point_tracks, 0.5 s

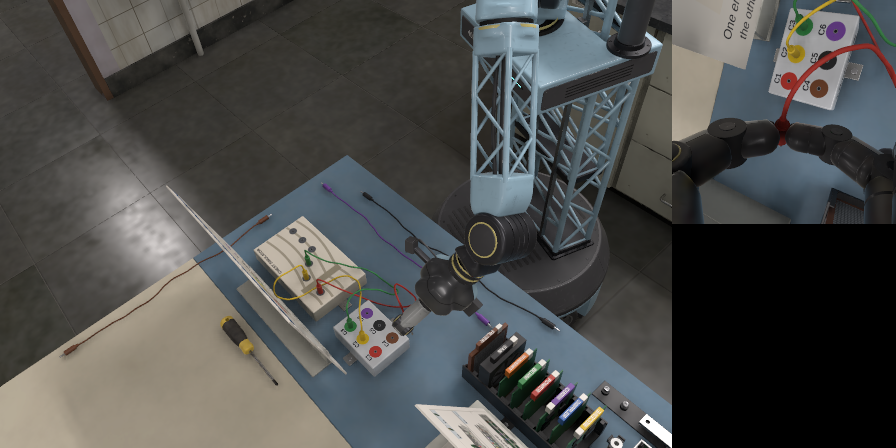R 135 177 1124, -42 57 71, 61 -39 69, 4, tips 0 -16 159, 30 101 174, 0 11 161, -30 94 176. Base. Camera 1157, -13 -63 -77
0: (443.0, 286.2, 1.040)
1: (404.1, 321.4, 1.116)
2: (410.9, 315.0, 1.133)
3: (0.000, -0.016, 0.159)
4: (0.030, 0.101, 0.174)
5: (0.000, 0.011, 0.161)
6: (-0.030, 0.094, 0.176)
base: (0.000, 0.000, 0.000)

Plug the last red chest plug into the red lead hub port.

0: (428.7, 322.5, 1.015)
1: (379.8, 337.7, 1.099)
2: (384.8, 330.0, 1.112)
3: (0.000, -0.002, 0.150)
4: (0.030, 0.108, 0.170)
5: (0.000, -0.011, 0.146)
6: (-0.030, 0.094, 0.177)
